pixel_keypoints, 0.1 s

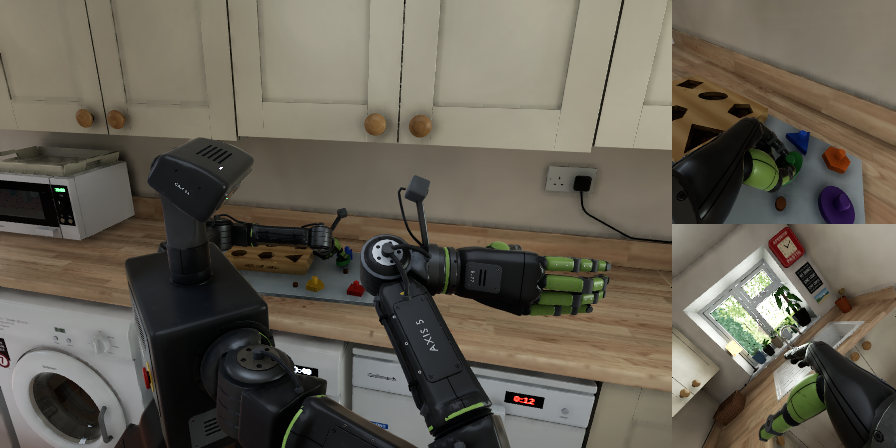R 284 47 576, 85 -5 53, 53 17 -83, 96, tips 15 -12 123, 21 106 124, 4 106 125, -13 107 122, -28 104 102. L 20 98 1457, 59 51 63, 57 29 -77, 3, tips 15 -34 124, 15 -61 125, 6 -44 69, -9 -40 62, -21 -39 55. Base. Camera 665, 0 -94 -35

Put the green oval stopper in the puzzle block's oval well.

R655566499677538499760569499 L470499507495530505493527500t501490497i502511497m500500497r500500497l500500499 B500500500
